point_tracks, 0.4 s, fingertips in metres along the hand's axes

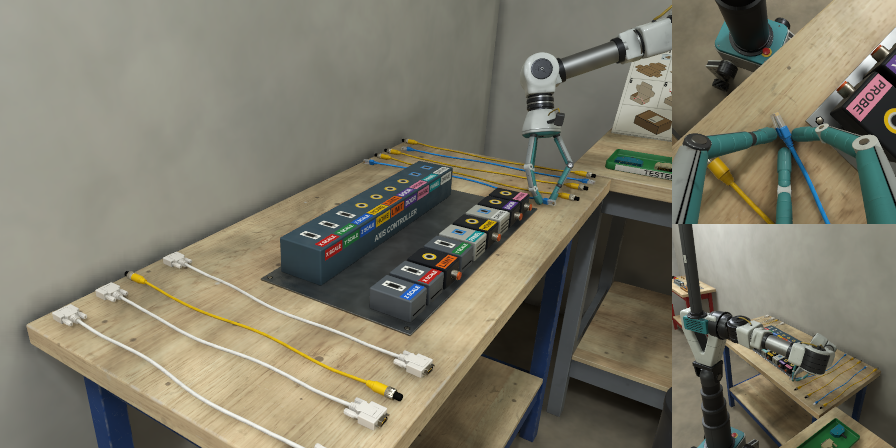R 476 -57 1384, 4 100 1, -94 3 35, 17, tips 0 -16 200, 14 8 200, -11 7 199. Base. Camera 532, 0 -91 -41
0: (540.7, 145.8, 1.384)
1: (551.1, 197.8, 1.378)
2: (534.0, 198.5, 1.391)
3 thumb: (0.000, -0.016, 0.200)
4 index: (0.014, 0.008, 0.200)
5 middle: (-0.011, 0.007, 0.199)
base: (0.000, 0.000, 0.000)

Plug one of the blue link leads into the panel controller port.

0: (540.8, 145.9, 1.384)
1: (559.9, 197.5, 1.372)
2: (525.5, 198.9, 1.398)
3 thumb: (0.000, -0.029, 0.199)
4 index: (0.026, 0.015, 0.199)
5 middle: (-0.037, 0.022, 0.199)
